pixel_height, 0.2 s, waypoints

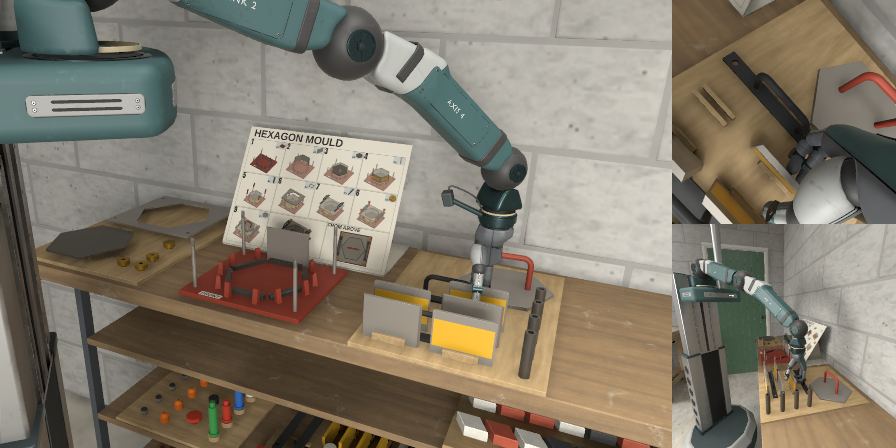R 263 480 921, -20 80 -57, 26 60 75, 21, tips 16 37 124, 23 71 98, 5 74 104. Base. Camera 553, 1 35 94, 100 -3 0

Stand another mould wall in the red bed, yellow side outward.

R476297074500500500483t503518493 B500500500
